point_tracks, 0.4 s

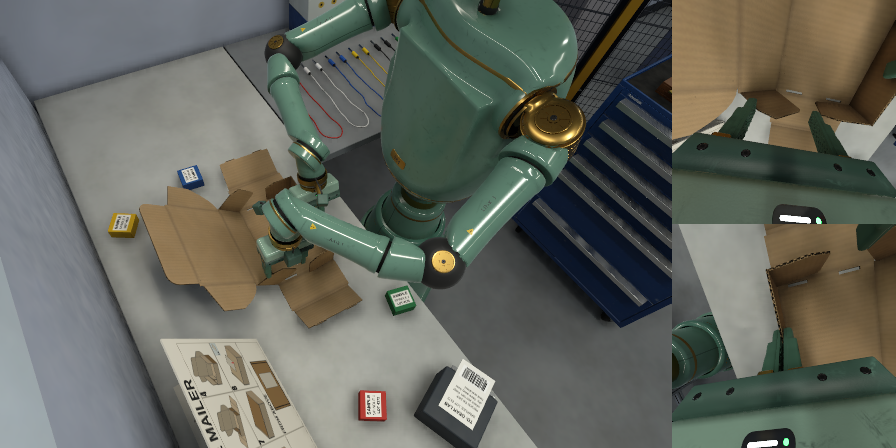R -43 -2 1049, 8 76 65, -86 38 -33, 2. L -116 93 944, -12 54 83, 87 -35 35, 74. Base. Camera 945, 10 -53 -84
0: (312.5, 183.3, 0.971)
1: (321.9, 220.5, 1.053)
2: (314.1, 223.9, 1.045)
10: (284.8, 237.0, 0.844)
11: (302.6, 256.2, 0.961)
12: (264.8, 272.1, 0.928)
base: (0.000, 0.000, 0.000)

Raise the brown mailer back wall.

0: (312.0, 185.1, 0.976)
1: (320.5, 222.4, 1.057)
2: (313.5, 225.3, 1.050)
10: (302.3, 231.6, 0.863)
11: (318.7, 250.3, 0.980)
12: (282.6, 266.0, 0.949)
